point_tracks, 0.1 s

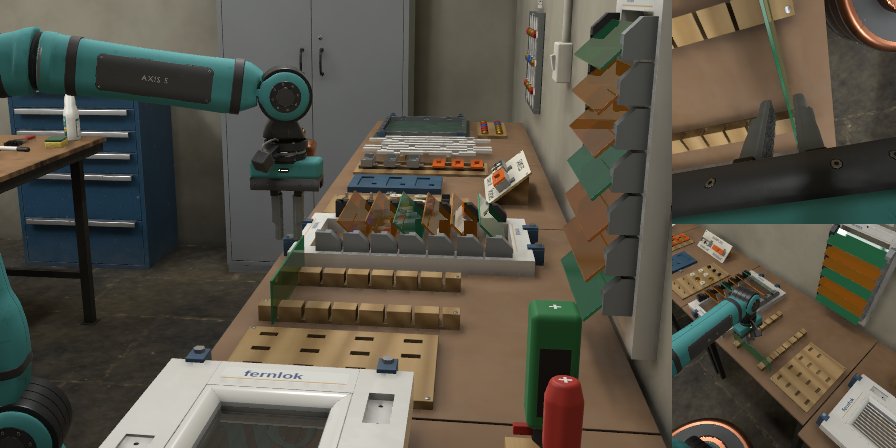R -77 12 1369, 1 96 27, -99 -3 15, 20. Base. Camera 483, -1 -97 -26
0: (285.5, 157.9, 1.336)
1: (299.5, 230.8, 1.366)
2: (275.7, 230.1, 1.372)
base: (0.000, 0.000, 0.000)

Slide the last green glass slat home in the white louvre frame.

0: (285.6, 160.6, 1.338)
1: (299.5, 233.5, 1.366)
2: (275.7, 232.7, 1.372)
